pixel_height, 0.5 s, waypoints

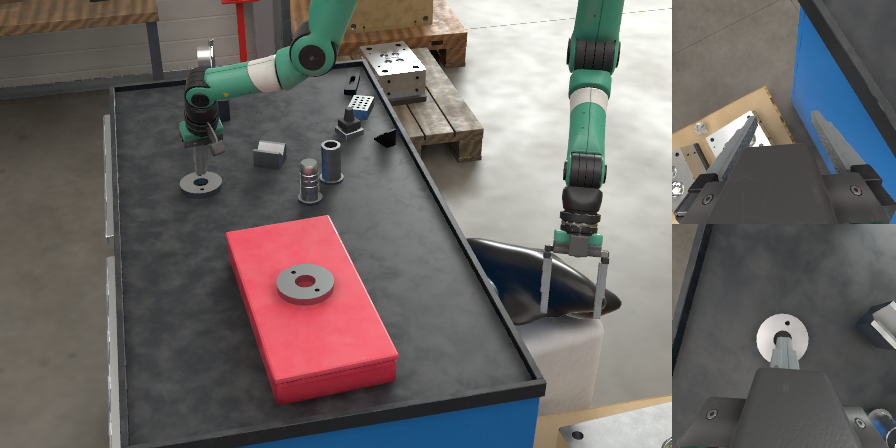R -305 1048 1769, -14 93 33, 92 0 39, 0. L 395 1096 1344, -9 88 -47, -98 0 20, 80. Base. Camera 1099, -1 56 83, 100 2 0

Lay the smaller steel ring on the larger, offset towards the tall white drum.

R201181017500500500500 B500500500
